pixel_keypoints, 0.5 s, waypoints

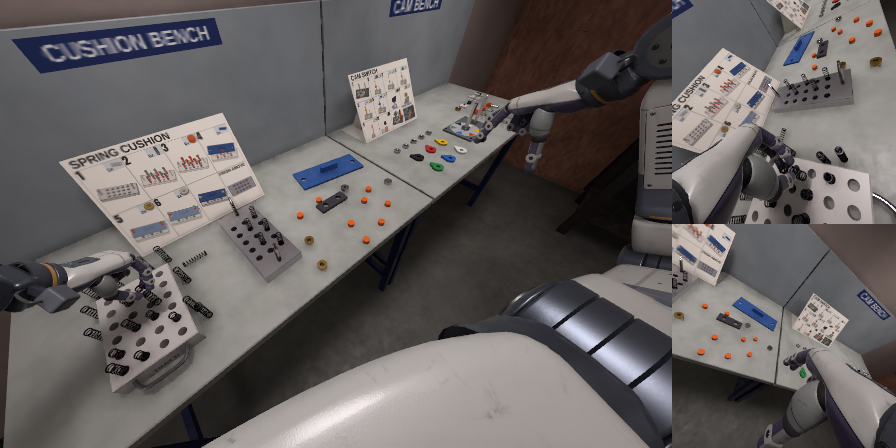R 344 -150 457, 0 65 76, -41 -69 59, 96, tips 15 -12 123, 23 106 124, 6 106 125, -10 41 66, -21 39 60. L -407 138 467, 4 68 73, -15 73 -67, 8, tips 15 -36 124, 24 -57 125, 6 -59 125, -10 -41 57, -22 -41 52. Base. Camera 587, 0 -65 -76

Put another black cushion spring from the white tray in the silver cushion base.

R708291500692412500643370500t500500500i500500500m500500500r500500500l500500500 L321477731352534693354525679t501488496i498507498m500507497r499498498l500500500 B500501500
